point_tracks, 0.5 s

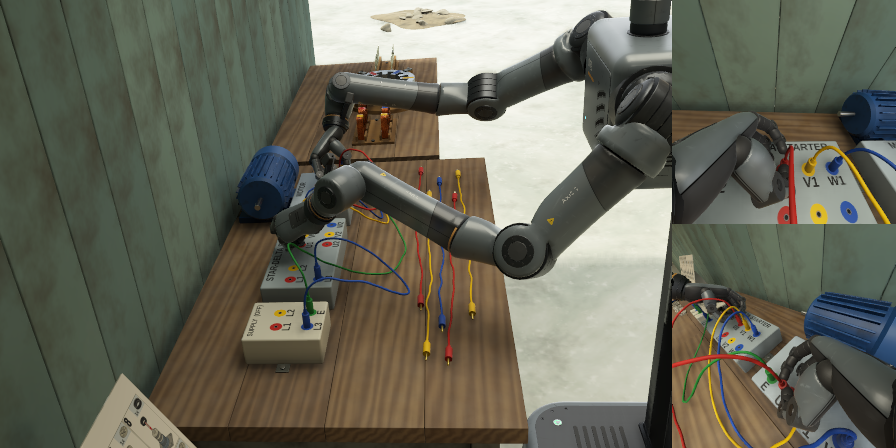R 9 -101 1752, 46 87 -18, -88 44 -17, 0, tips 13 35 107, 25 56 111, 6 45 63, -14 43 56. L -77 21 1545, 12 37 92, 97 -25 -2, 5, tips 17 -31 108, 25 -62 109, 6 -44 75, -13 -40 66. Base. Camera 814, -10 -88 -47
0: (315.5, 137.2, 1.774)
1: (342.5, 178.3, 1.754)
2: (335.0, 181.9, 1.751)
3: (0.013, 0.035, 0.107)
4: (0.025, 0.056, 0.111)
5: (0.006, 0.045, 0.063)
6: (-0.014, 0.043, 0.056)
10: (287.9, 211.1, 1.434)
11: (303.9, 231.7, 1.544)
12: (292.3, 234.7, 1.545)
13: (0.017, -0.031, 0.108)
14: (0.025, -0.062, 0.109)
15: (0.006, -0.044, 0.075)
16: (-0.013, -0.040, 0.066)
base: (0.000, 0.000, 0.000)

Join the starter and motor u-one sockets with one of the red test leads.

0: (314.8, 140.4, 1.781)
1: (341.8, 181.3, 1.760)
2: (334.2, 185.1, 1.757)
3: (0.021, 0.058, 0.093)
4: (0.023, 0.033, 0.092)
5: (0.006, 0.046, 0.062)
10: (287.7, 211.2, 1.435)
11: (303.8, 231.8, 1.545)
12: (292.0, 234.9, 1.545)
15: (0.006, -0.043, 0.075)
